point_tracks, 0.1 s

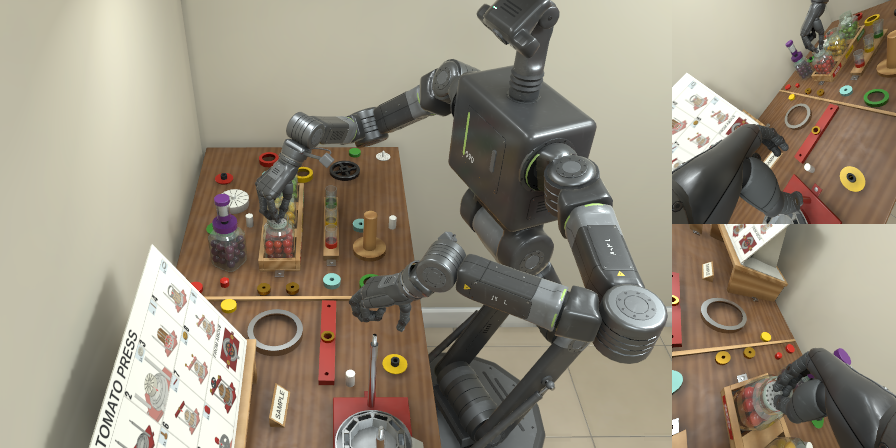R -142 -21 1696, 0 78 63, -76 41 -51, 1, tips 15 38 124, 24 54 126, 7 54 125, -10 41 62, -22 40 56. L 90 184 1337, -1 77 63, 91 27 -32, 60, tips 15 -9 124, 24 -85 125, 6 -85 125, -10 -40 66, -21 -39 59. Base. Camera 1191, 0 -78 -63
0: (274.7, 174.5, 1.620)
1: (280.7, 212.9, 1.701)
2: (273.8, 216.4, 1.690)
3: (0.015, 0.038, 0.124)
4: (0.024, 0.054, 0.126)
5: (0.007, 0.054, 0.125)
6: (-0.010, 0.041, 0.062)
7: (-0.022, 0.040, 0.056)
10: (384.4, 273.0, 1.260)
11: (400.7, 324.7, 1.324)
12: (362.2, 311.5, 1.350)
13: (0.015, -0.009, 0.124)
14: (0.024, -0.085, 0.125)
15: (0.006, -0.085, 0.125)
16: (-0.010, -0.040, 0.066)
17: (-0.021, -0.039, 0.059)
base: (0.000, 0.000, 0.000)

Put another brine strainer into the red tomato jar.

0: (274.8, 174.1, 1.619)
1: (281.4, 212.2, 1.701)
2: (273.2, 216.4, 1.688)
3: (0.015, 0.036, 0.124)
4: (0.024, 0.056, 0.126)
5: (0.007, 0.057, 0.125)
6: (-0.010, 0.041, 0.063)
7: (-0.021, 0.040, 0.056)
10: (384.5, 272.9, 1.261)
11: (400.7, 324.7, 1.324)
12: (362.2, 311.5, 1.350)
15: (0.006, -0.084, 0.125)
16: (-0.010, -0.040, 0.065)
